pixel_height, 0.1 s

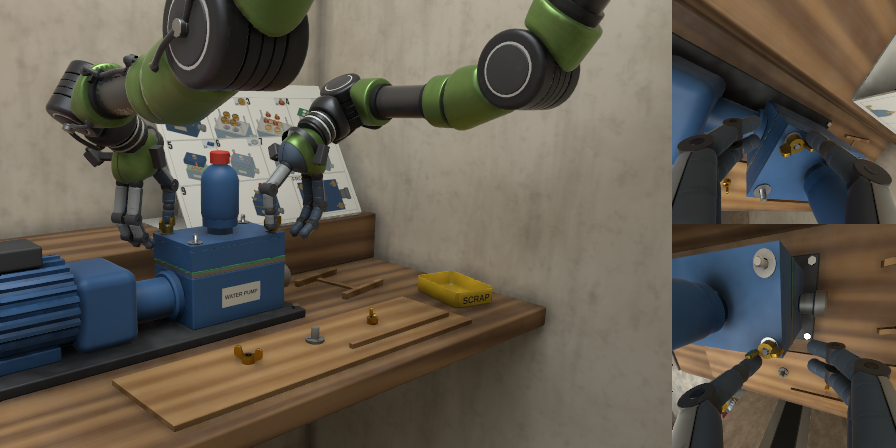R -71 223 1051, -21 95 -23, 64 31 70, 49, tips 0 -33 145, 12 33 146, -12 33 146. L -266 223 997, 12 95 28, 35 -30 89, 49, tips 0 33 145, 12 -33 146, -12 -33 147. Base. Camera 375, 1 21 98, 100 -3 0

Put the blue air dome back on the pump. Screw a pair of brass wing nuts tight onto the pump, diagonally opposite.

R285223153500500500503t500497500i500500500m500500500 L155227152500500500502t500503501i500500500m500499500 B500500500
